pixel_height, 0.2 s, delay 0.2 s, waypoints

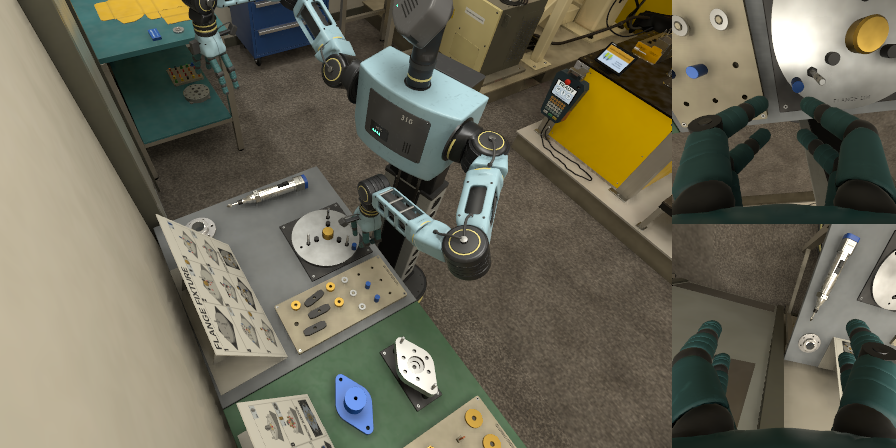R -311 683 1010, 0 100 0, 72 0 -69, 112, tips 19 -66 131, 19 66 131, -19 66 131, -19 -66 131. L 135 986 673, -1 100 0, -39 -1 92, 29, tips 18 23 131, 19 -22 131, -19 -22 131, -19 21 131. Base. Camera 1079, 4 81 59, 100 -5 0

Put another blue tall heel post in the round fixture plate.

R216076396500500500500 L374264089500502498501t500501500i500499500m500500500r500499500 B500500501
